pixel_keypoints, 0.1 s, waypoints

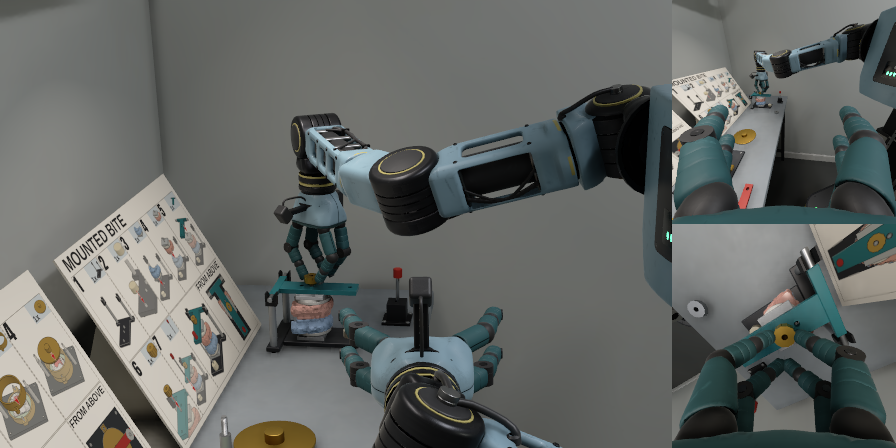R -26 75 1637, 2 96 29, -75 -18 63, 18, tips 19 -16 130, 19 18 130, -19 5 131, -19 -5 131. L 77 103 928, 7 -24 97, 100 -1 -7, 112, tips 19 66 131, 19 -66 131, -19 -66 131, -19 66 131. Base. Camera 679, -3 -95 -30

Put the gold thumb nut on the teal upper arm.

R484465494488576495485568494t500510496i500483493m500482490r500518490 L584744501 B500500500
